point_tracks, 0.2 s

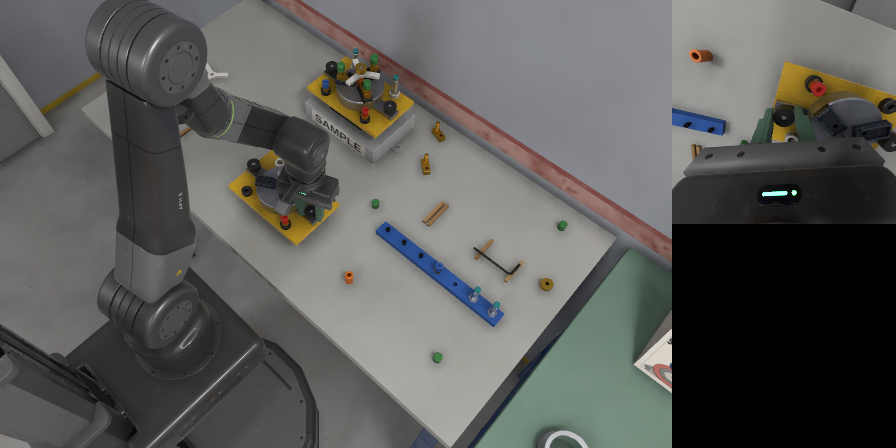R -51 -25 1159, 2 50 87, -92 -32 21, 29. Base. Camera 1068, -1 -49 -87
0: (306.5, 178.1, 1.055)
1: (321.1, 214.7, 1.154)
2: (299.5, 207.2, 1.164)
base: (0.000, 0.000, 0.000)

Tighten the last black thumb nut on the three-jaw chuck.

0: (306.8, 177.7, 1.053)
1: (324.7, 215.5, 1.151)
2: (296.4, 205.7, 1.164)
